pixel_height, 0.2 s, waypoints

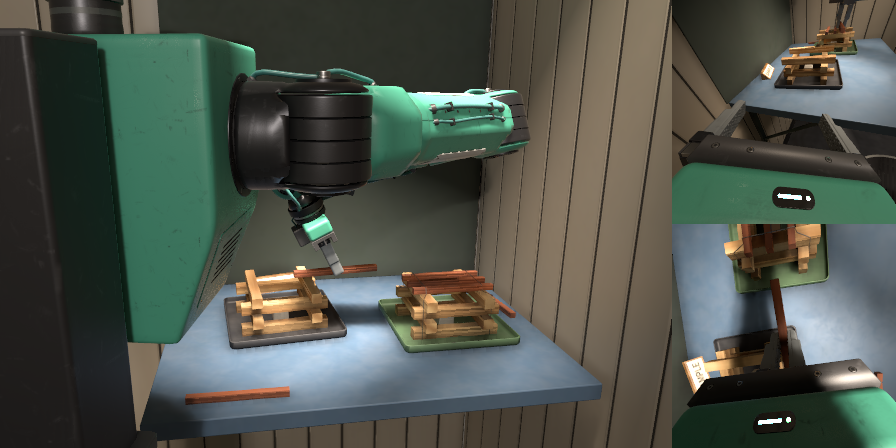R 0 358 1041, 40 90 16, 23 7 -97, 12. L -474 398 1029, 83 24 50, 43 30 -85, 110. Base. Camera 510, 0 25 97, 100 0 0

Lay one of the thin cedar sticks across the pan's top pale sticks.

R308265148502499500488 L098286113500500500500 B500500500
